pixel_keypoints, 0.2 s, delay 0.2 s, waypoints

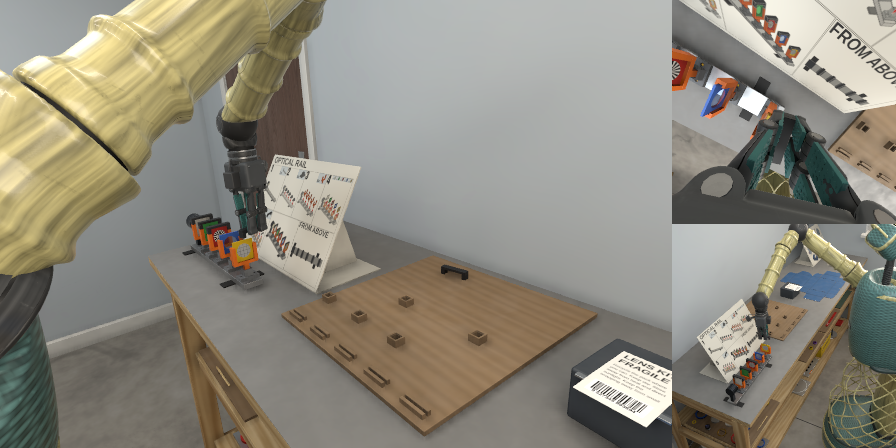R -191 1 964, 10 96 27, 77 9 -63, 13. Base. Camera 1284, -8 -95 -30

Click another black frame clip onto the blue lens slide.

R392416562397487559401489566 B500500500
